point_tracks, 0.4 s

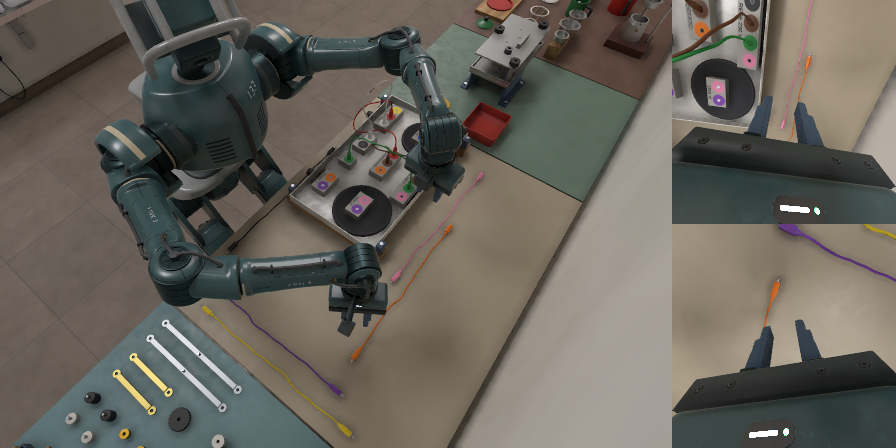R 42 204 850, -1 64 77, -100 -6 4, 32. L 207 -73 887, 11 40 91, 75 56 -34, 32. Base. Camera 924, 0 -52 -86
0: (357.6, 289.9, 0.757)
1: (366.9, 319.4, 0.849)
2: (342.4, 317.7, 0.851)
10: (434.2, 160.9, 0.778)
11: (438.1, 196.6, 0.878)
12: (418.5, 184.1, 0.896)
base: (0.000, 0.000, 0.000)

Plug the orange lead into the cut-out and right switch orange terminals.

0: (358.3, 287.0, 0.787)
1: (366.4, 330.4, 0.851)
2: (342.1, 327.9, 0.854)
10: (434.1, 190.6, 0.828)
11: (446.8, 209.5, 0.931)
12: (428.0, 197.8, 0.949)
